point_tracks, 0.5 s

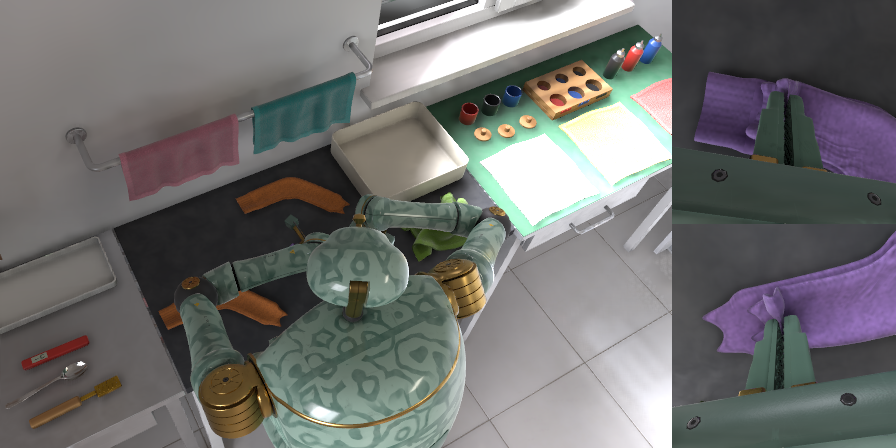R 78 89 1665, -6 55 83, -86 -45 24, 3. L -100 68 1663, -30 2 95, 89 -34 29, 3. Base. Camera 1451, 6 -56 -83
0: (370.2, 232.2, 1.565)
1: (369.3, 259.5, 1.662)
2: (361.4, 255.3, 1.668)
10: (308.2, 250.4, 1.549)
11: (300.1, 247.9, 1.666)
12: (291.9, 251.2, 1.660)
base: (0.000, 0.000, 0.000)

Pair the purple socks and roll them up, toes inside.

0: (370.4, 234.3, 1.568)
1: (372.0, 262.8, 1.663)
2: (359.0, 255.9, 1.672)
10: (307.5, 252.4, 1.553)
11: (301.9, 248.6, 1.672)
12: (288.3, 253.9, 1.661)
